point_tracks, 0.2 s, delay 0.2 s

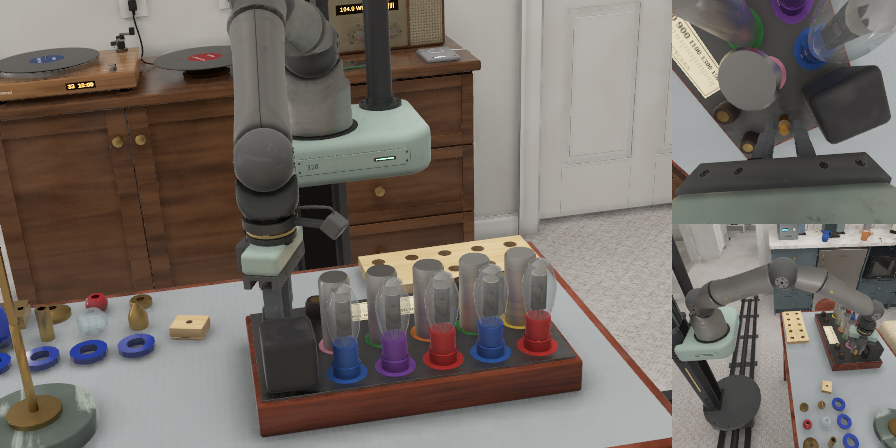R -72 127 1203, 7 92 39, -25 40 -88, 25. Base. Camera 675, -7 -92 -39
0: (271.1, 236.4, 1.156)
1: (285.1, 311.5, 1.223)
2: (274.5, 328.4, 1.183)
base: (0.000, 0.000, 0.000)

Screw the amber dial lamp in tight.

0: (271.2, 236.8, 1.156)
1: (272.5, 313.3, 1.222)
2: (287.4, 327.2, 1.185)
